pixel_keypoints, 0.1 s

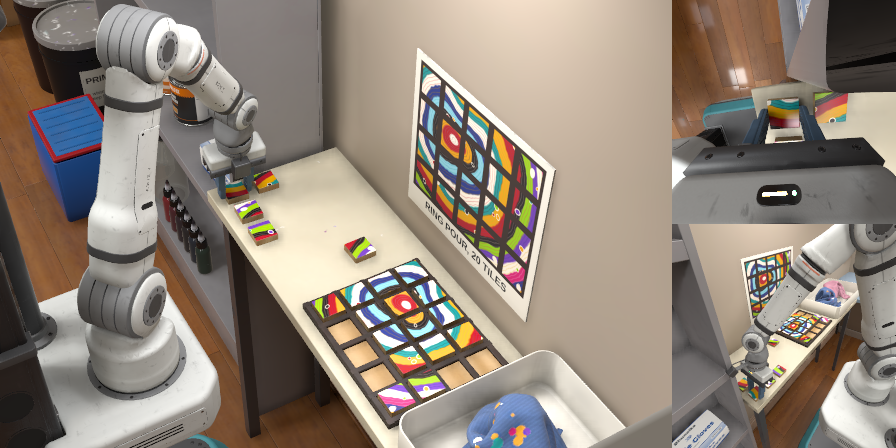R -199 -71 1907, -7 62 78, 90 -29 32, 43. Camera 2057, 0 -74 -68

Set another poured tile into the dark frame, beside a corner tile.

R398378497386447498411435497
